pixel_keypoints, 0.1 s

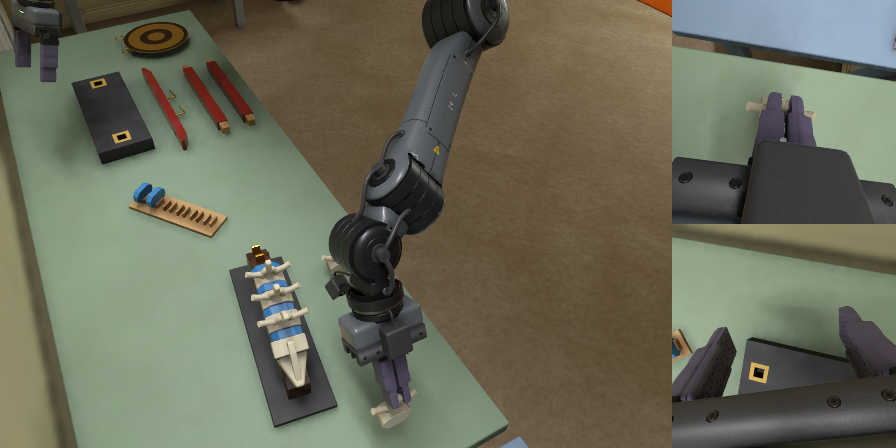R -608 -315 1132, -22 88 41, -76 -42 50, 94. L 78 219 727, 21 93 31, -89 31 -32, 7. Base. Camera 809, 0 -69 -72

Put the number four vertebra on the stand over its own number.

R201175500215279500188255500 L541576472548709473562700471 B500500500
